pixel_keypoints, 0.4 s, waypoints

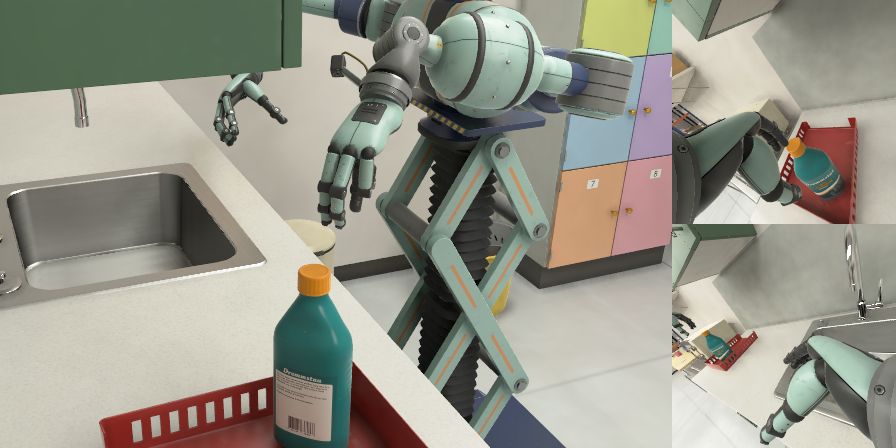R -150 -189 1699, 53 77 -36, -79 29 -55, 96, tips 15 -9 124, 21 102 125, 4 102 125, -13 103 122. L 11 -19 1089, -10 95 28, 36 -23 90, 60, tips 15 -9 124, 24 -84 125, 7 -85 126, -10 -40 66. Camera 748, 3 -91 -42

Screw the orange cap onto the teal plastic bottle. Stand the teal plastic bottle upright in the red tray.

R390285500447341501393363499t500499500i500500500m500500500r500500500 L538312538535447532514461529t500500500i500501500m500500500r500499499
